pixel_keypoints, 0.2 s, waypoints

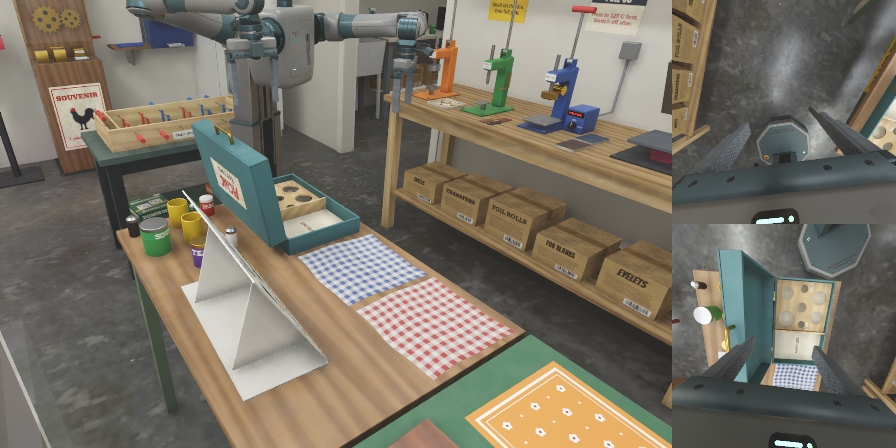R -229 -360 1337, 1 89 45, 86 -24 45, 106. L 242 -438 1699, -2 87 49, -43 43 -79, 128. Base. Camera 1526, 2 -88 -48

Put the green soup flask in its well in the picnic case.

R380251451362320468407318444 L567271500558328500570315500 B500501500
